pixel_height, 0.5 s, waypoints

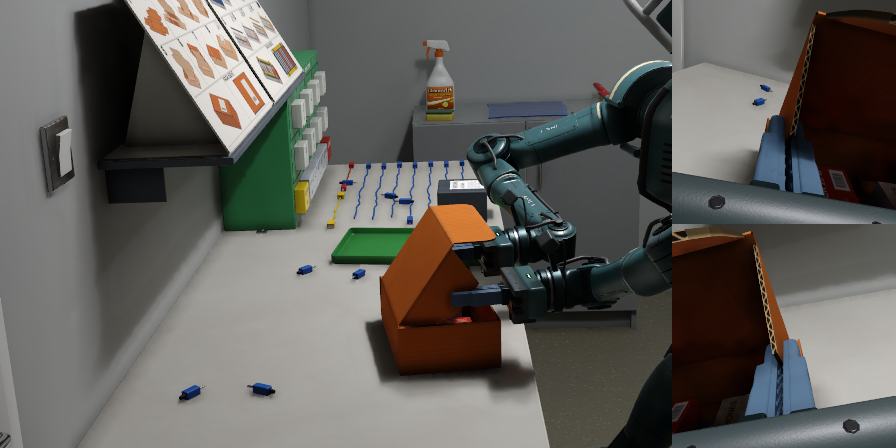R 140 553 1714, -100 3 -7, -7 -1 100, 2. L 153 552 1493, -100 2 -4, -4 1 100, 2. Base. Camera 667, -2 28 96, 100 6 0

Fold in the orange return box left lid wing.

R435253114500501499498 L458298114500500499522
